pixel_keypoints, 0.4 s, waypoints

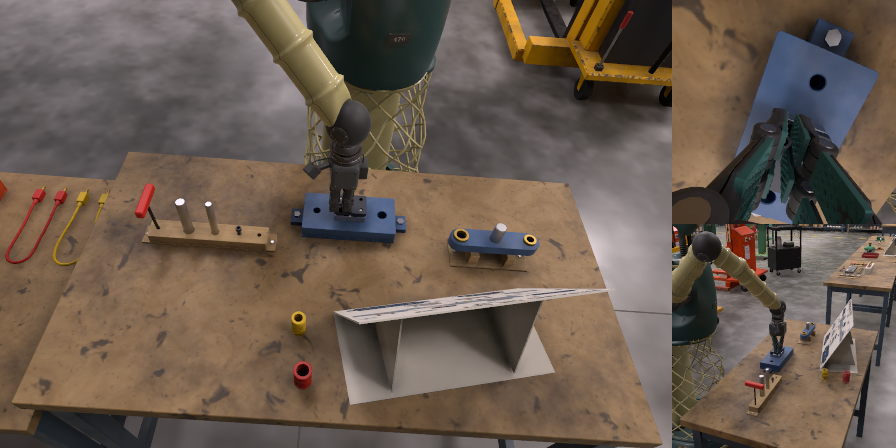R 11 -48 1043, -6 61 79, -3 -79 61, 7. Camera 1744, 6 -61 -79

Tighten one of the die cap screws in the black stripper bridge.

R508411499503477495506457502
